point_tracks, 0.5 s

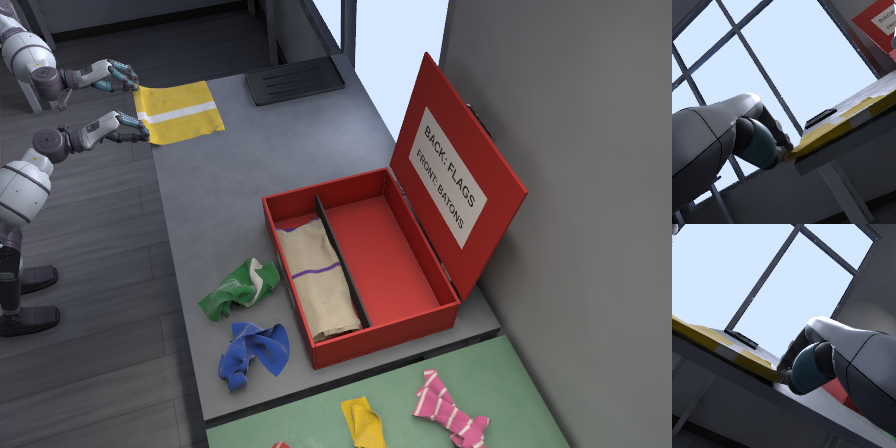R -585 -266 1770, 72 21 66, 61 -64 -46, 0, tips 19 55 150, 28 67 154, 6 65 153. L -665 -452 1919, 72 20 67, -61 64 46, 0, tips 16 -53 151, 30 -60 154, 5 -64 155. Base. Camera 1254, 0 -63 -78
0: (102.2, 122.2, 1.690)
1: (139.8, 137.3, 1.775)
2: (142.8, 132.6, 1.765)
3: (0.019, 0.055, 0.150)
4: (0.028, 0.067, 0.154)
5: (0.006, 0.065, 0.153)
10: (95.5, 71.2, 1.839)
11: (130.3, 87.3, 1.923)
12: (133.1, 82.7, 1.914)
13: (0.016, -0.053, 0.151)
14: (0.030, -0.060, 0.154)
15: (0.005, -0.064, 0.155)
base: (0.000, 0.000, 0.000)

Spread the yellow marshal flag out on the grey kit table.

0: (114.6, 97.9, 1.643)
1: (151.7, 115.7, 1.729)
2: (155.1, 110.9, 1.720)
3: (0.025, 0.075, 0.142)
4: (0.029, 0.049, 0.146)
5: (0.006, 0.060, 0.150)
10: (107.0, 47.5, 1.794)
11: (141.2, 66.4, 1.880)
12: (144.4, 61.7, 1.872)
13: (0.025, -0.080, 0.140)
14: (0.028, -0.040, 0.145)
15: (0.007, -0.052, 0.149)
